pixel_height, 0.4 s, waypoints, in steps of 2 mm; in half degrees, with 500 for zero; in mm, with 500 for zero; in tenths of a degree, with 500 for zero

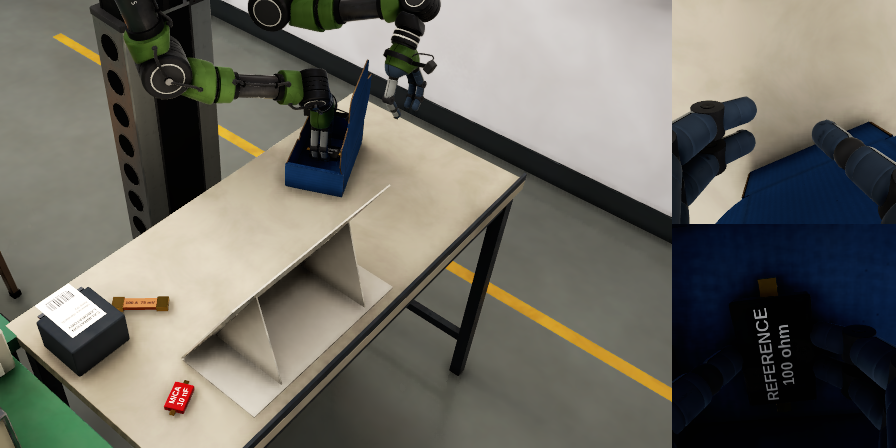R 35 1191 1506, 8 100 -2, -23 0 -97, 41, tips 0 -34 145, 12 24 146, -12 24 146. L 209 1005 1437, 15 98 -14, -68 0 -73, 35, tips 0 26 146, 12 -25 147, -12 -25 147. Base. Camera 2012, 4 69 72, 100 -5 0

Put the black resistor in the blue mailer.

R323149410500500500499t500499500i500501500m500501500 L403106503500500500499t500500500i500500500m500500500
